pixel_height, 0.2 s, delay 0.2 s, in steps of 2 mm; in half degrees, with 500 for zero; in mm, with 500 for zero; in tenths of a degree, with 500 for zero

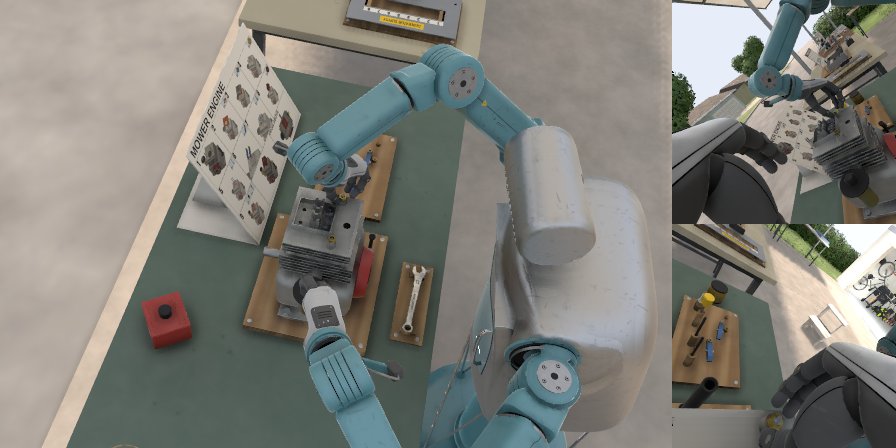R 114 1153 907, 0 100 0, 76 0 65, 23, tips 15 29 124, 21 67 125, 4 67 125. L 63 1041 565, -8 94 33, 22 34 -91, 82, tips 15 2 125, 21 -96 126, 4 -96 125. Base. Camera 2169, 7 81 58, 100 -9 0

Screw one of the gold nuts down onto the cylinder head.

R342189514500500500503t500496501i500499500m500501500 L316319564t500500500i500500500m500499500 B500500500
